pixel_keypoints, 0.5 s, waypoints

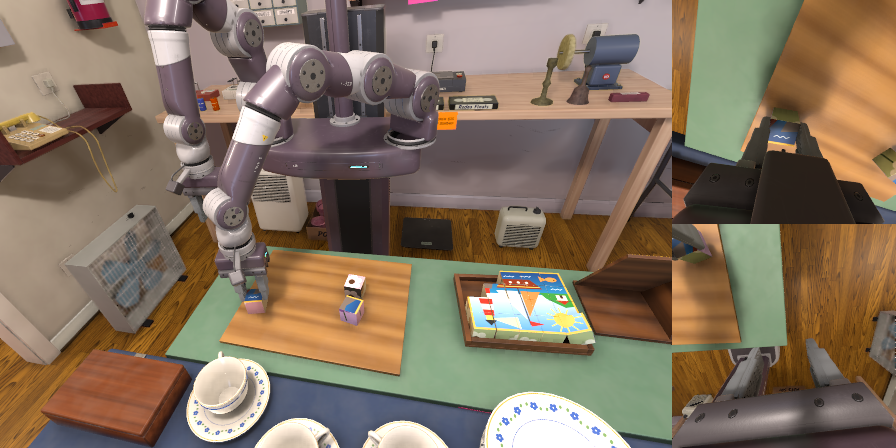R -299 -22 844, 9 80 59, -99 1 14, 60. L -180 151 744, 9 80 59, 100 -8 -4, 38. Base. Camera 1357, -9 -80 -59

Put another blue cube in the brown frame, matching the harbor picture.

R365422500 L402530484427591486405594485 B500500500
